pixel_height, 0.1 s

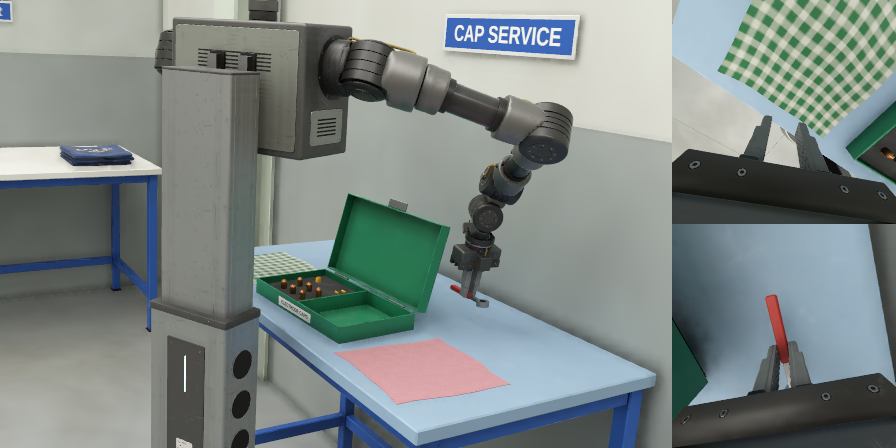R 354 591 1861, -8 98 17, 91 0 40, 13. L -261 551 2133, 0 100 0, 80 0 -59, 33. Base. Camera 659, 1 23 97, 100 -5 0

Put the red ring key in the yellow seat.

R469272110499520500487 L229234107 B500500500
